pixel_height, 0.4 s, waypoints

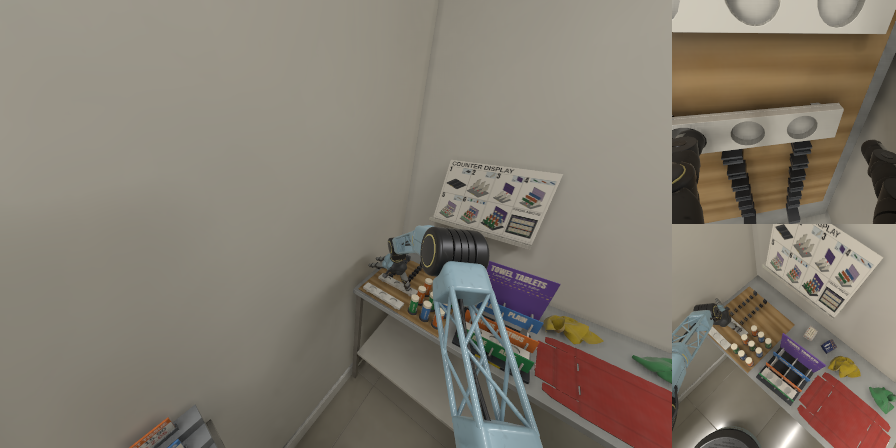R 301 793 929, 9 93 36, -71 -20 68, 152, tips 0 -92 176, 30 124 157, 0 90 178, -30 122 159. Base. Camera 854, 0 46 89, 100 0 0

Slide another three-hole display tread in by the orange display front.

R392279039484500484500t500499499i500499501m500500500r500503497 B500500500
